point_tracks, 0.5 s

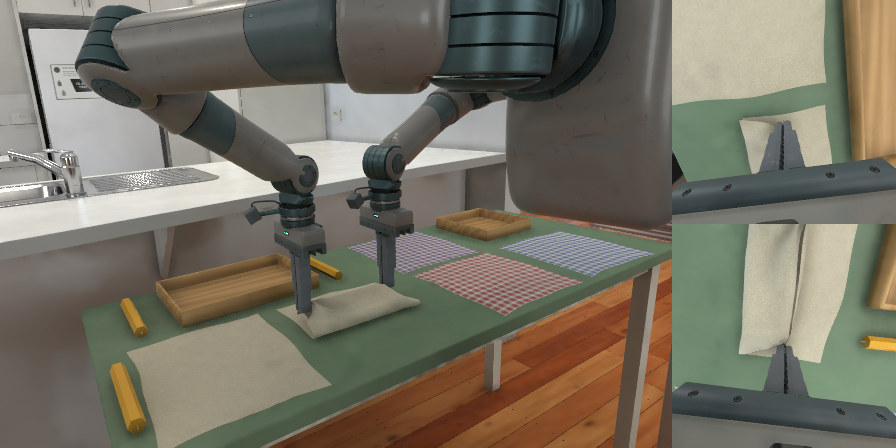R 111 125 1000, 5 97 26, -52 -19 83, 2. L -64 159 900, 5 97 26, -52 -20 83, 2. Base. Camera 413, -5 -97 -25
0: (384.7, 227.1, 0.969)
1: (389.1, 281.6, 0.991)
2: (382.9, 278.6, 1.009)
10: (298.4, 245.7, 0.869)
11: (300.0, 301.9, 0.910)
12: (305.2, 305.9, 0.891)
base: (0.000, 0.000, 0.000)

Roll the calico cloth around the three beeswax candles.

0: (389.8, 215.4, 0.948)
1: (392.2, 270.6, 0.975)
2: (386.4, 267.6, 0.991)
10: (301.9, 233.2, 0.847)
11: (302.4, 290.5, 0.890)
12: (307.3, 294.3, 0.874)
